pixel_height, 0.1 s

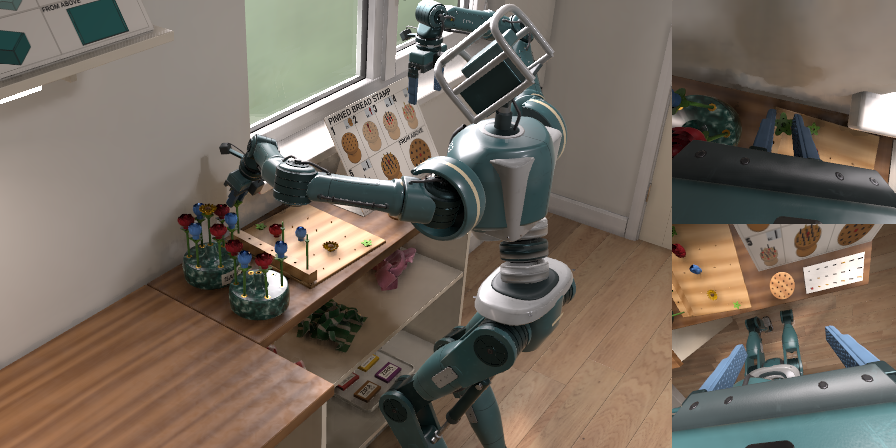R 243 838 2074, 0 100 0, 61 0 80, 110. L -249 1088 1938, -39 86 32, 61 -1 79, 23. Base. Camera 1229, 1 51 86, 100 -1 0

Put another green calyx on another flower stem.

R424092390 L234199140500500500477 B500500500
